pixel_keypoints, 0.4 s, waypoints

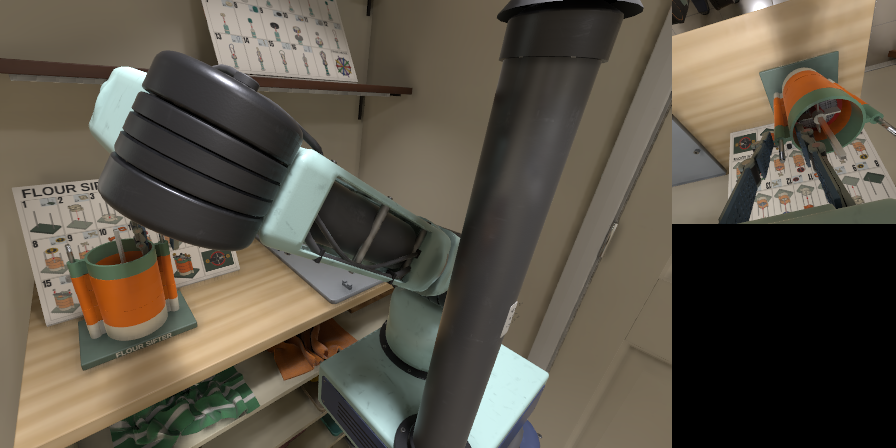R -357 37 632, -28 72 64, -78 22 -59, 40. Base. Camera 499, 6 -91 -40

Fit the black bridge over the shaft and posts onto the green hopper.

R318446490341511494304523488 B500500500
